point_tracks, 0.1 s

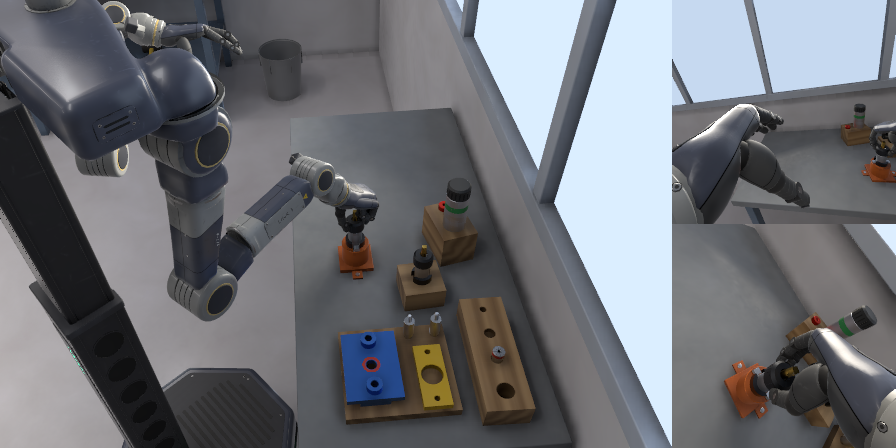R 43 -5 1354, 3 70 71, 80 -44 40, 33, tips 15 22 124, 24 71 125, 6 70 125, -10 42 56, -22 42 51. L -272 -362 1369, 60 74 31, -78 62 2, 96, tips 15 12 123, 21 -106 124, 4 -106 125, -13 -107 122, -28 -104 102. Base. Camera 1085, -3 -71 -71
0: (353.6, 180.8, 1.269)
1: (344.7, 226.0, 1.343)
2: (363.3, 215.7, 1.365)
3: (0.015, 0.022, 0.124)
4: (0.024, 0.071, 0.125)
5: (0.006, 0.070, 0.125)
6: (-0.010, 0.042, 0.056)
7: (-0.022, 0.042, 0.051)
10: (180.7, 20.7, 1.332)
11: (196.6, 80.9, 1.370)
12: (236.0, 49.0, 1.368)
13: (0.015, 0.012, 0.123)
14: (0.021, -0.106, 0.124)
15: (0.004, -0.106, 0.125)
16: (-0.013, -0.107, 0.122)
17: (-0.028, -0.104, 0.102)
base: (0.000, 0.000, 0.000)

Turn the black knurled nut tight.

0: (354.0, 180.7, 1.270)
1: (346.2, 222.3, 1.352)
2: (362.6, 219.0, 1.358)
3: (0.020, 0.060, 0.110)
4: (0.022, 0.051, 0.119)
5: (0.005, 0.053, 0.119)
6: (-0.011, 0.043, 0.055)
7: (-0.021, 0.041, 0.052)
10: (180.8, 20.7, 1.332)
11: (196.7, 80.9, 1.371)
12: (236.1, 49.0, 1.369)
